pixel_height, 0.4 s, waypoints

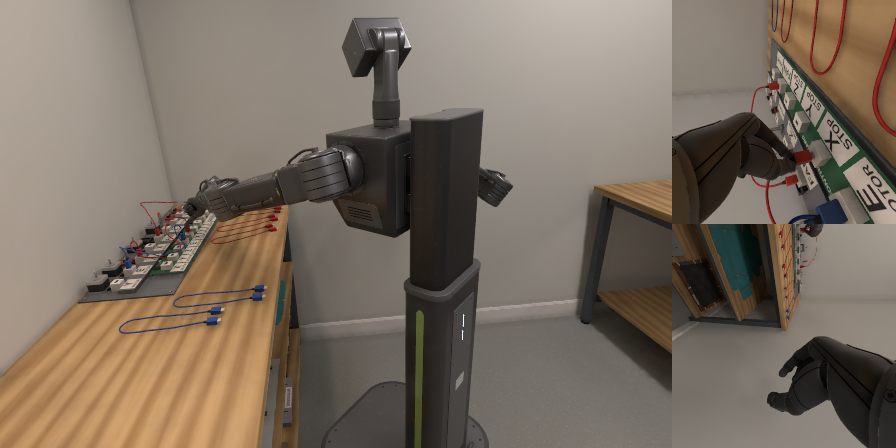R 225 389 1562, -1 70 72, -100 -5 3, 13, tips 13 21 104, 13 57 105, 5 37 62, -8 34 55, -18 33 50. L -548 458 1299, -69 69 -19, 27 1 -96, 0, tips 11 -33 105, 14 -46 106, 5 -38 53, -8 -34 48, -18 -34 43. Base. Camera 526, -2 36 93, 100 6 0

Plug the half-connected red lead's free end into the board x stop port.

R397172137500500500499t500499500i500500500m500500500r500500500l500500499 L187225057500500499500t503487496i502515494m500500500r500500500l500500500 B500500500
